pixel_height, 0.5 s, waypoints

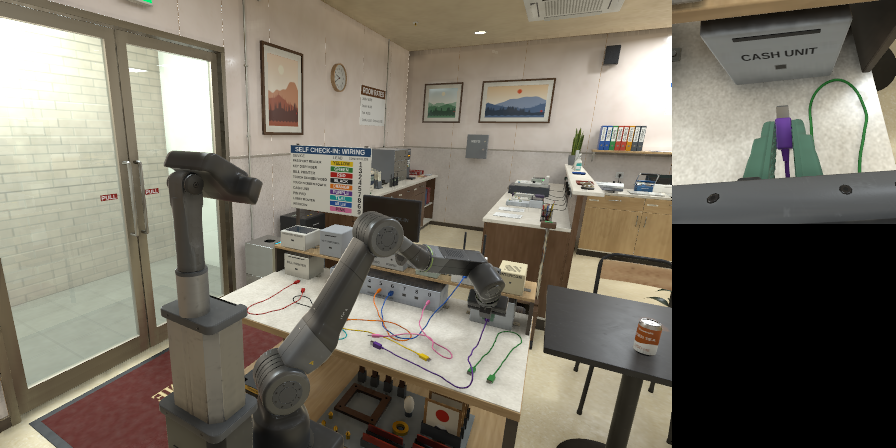R 508 576 1104, 32 77 55, 86 1 -51, 14. Base. Camera 656, 0 24 97, 100 -2 0

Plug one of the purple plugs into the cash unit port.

R488320047500500500486 B500500500
